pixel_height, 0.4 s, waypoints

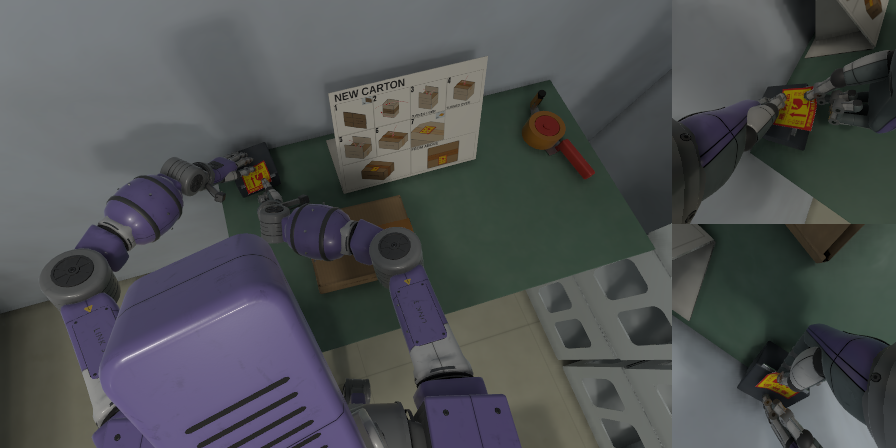R -187 899 457, -38 15 91, 5 99 -14, 0, tips 13 44 123, 17 52 125, 6 44 64, -10 42 57. L -284 913 446, -4 99 -10, -37 -11 -92, 30, tips 56 -104 74, 27 -143 97, 5 -154 101, -18 -145 97. Base. Camera 987, 0 94 35, 100 0 0

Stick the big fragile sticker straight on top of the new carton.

R267184074501500500501t506525488i505476486m500501499r500501499 L231191065494500502485t500500500i499500499m501513513r500501500 B500500500
